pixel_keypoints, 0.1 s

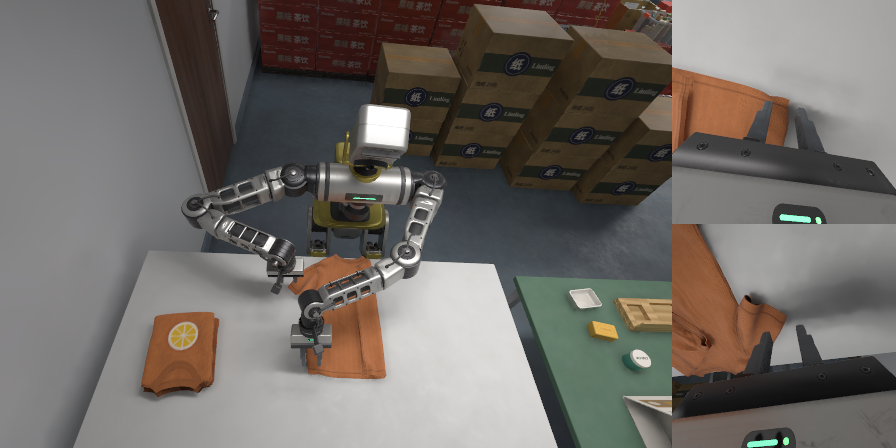R -159 183 1151, -3 50 87, -100 0 -4, 34. L -71 396 997, -3 89 45, -100 -1 -5, 33. Base. Camera 1892, 10 -61 -78

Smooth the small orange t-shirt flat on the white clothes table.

R448559501460580501444580501 L475656502466702502484702502 B500500500
